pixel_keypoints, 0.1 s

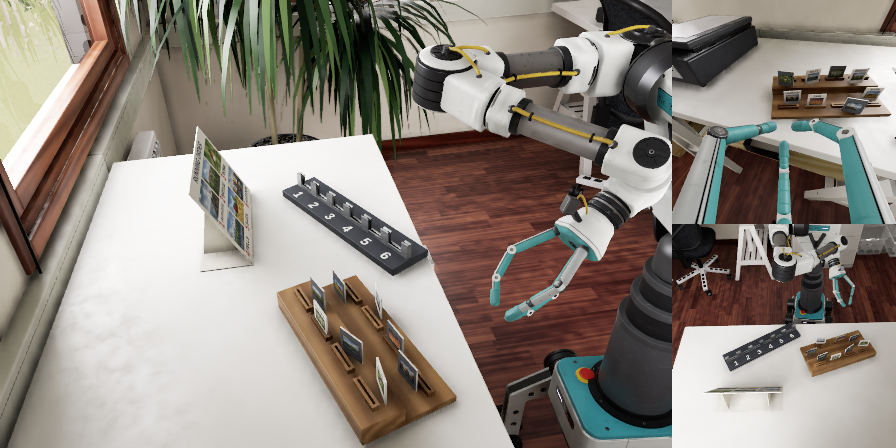R 269 134 887, -71 71 4, -9 -15 98, 26, tips 0 -19 200, 17 10 199, -17 10 199. Camera 744, -5 -82 -57

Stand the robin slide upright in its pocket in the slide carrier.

R718543499671633495660621501t500500500i500500500m500500500
